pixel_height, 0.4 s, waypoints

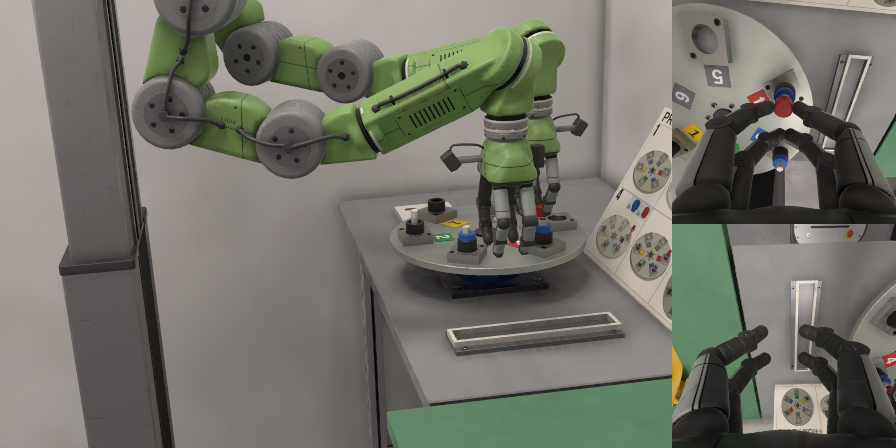R 214 463 1282, 0 100 0, -13 0 99, 34, tips 19 -25 146, 18 25 146, -18 24 147, -18 -25 147. L 293 482 1496, 0 100 0, 17 0 -98, 18, tips 18 16 146, 18 -18 147, -18 -4 147, -18 8 146. Base. Camera 645, -2 31 95, 100 6 0

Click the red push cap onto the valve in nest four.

R505239182500500500500t500500500i500501500m500501500r500500500 L532209155500500500485t500497499i500505499m500505498r500495498 B500500500
